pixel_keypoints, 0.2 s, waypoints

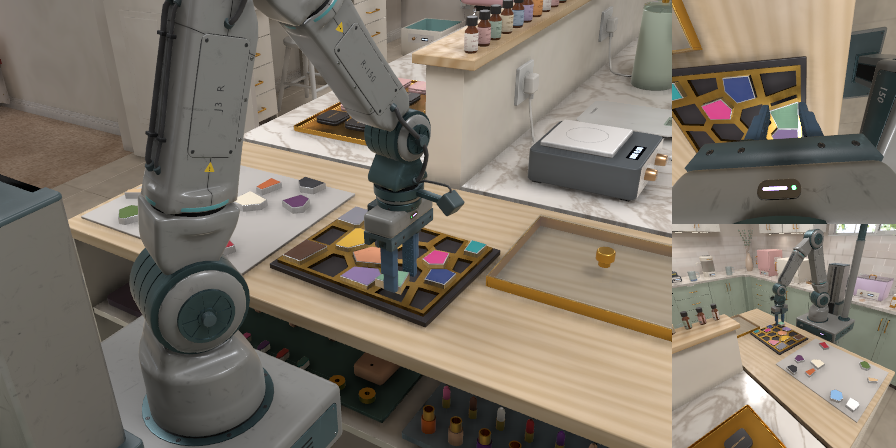R 95 76 1032, 6 88 47, -60 40 -69, 41. Camera 609, -5 -88 -47

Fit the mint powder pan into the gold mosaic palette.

R562474505572570501554594508
